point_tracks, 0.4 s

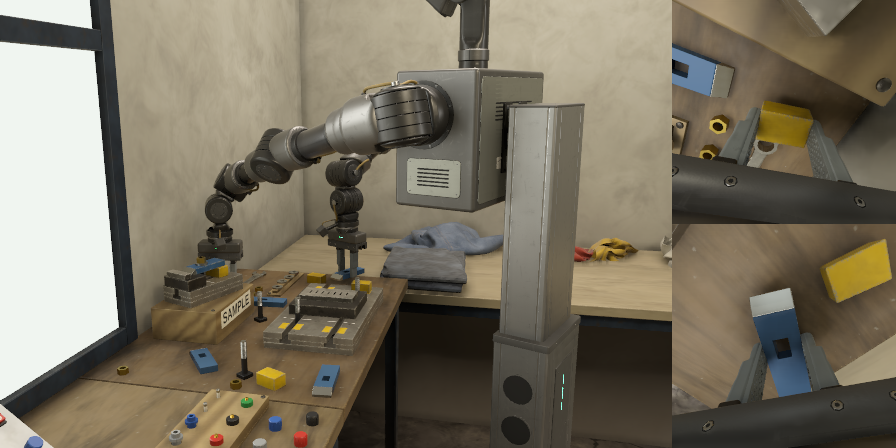R 33 138 1797, 2 98 21, -73 -13 67, 36. L -304 163 1657, 1 98 21, -100 0 4, 47. Base. Camera 542, -1 -98 -21
0: (346.0, 230.1, 1.771)
1: (353.7, 272.3, 1.778)
2: (339.5, 268.7, 1.816)
10: (219.2, 240.2, 1.632)
11: (208.8, 283.9, 1.658)
12: (233.8, 284.0, 1.655)
base: (0.000, 0.000, 0.000)

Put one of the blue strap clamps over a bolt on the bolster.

0: (347.4, 227.0, 1.743)
1: (354.2, 269.5, 1.754)
2: (341.6, 266.8, 1.783)
10: (224.7, 232.9, 1.613)
11: (215.9, 277.1, 1.640)
12: (237.5, 277.3, 1.637)
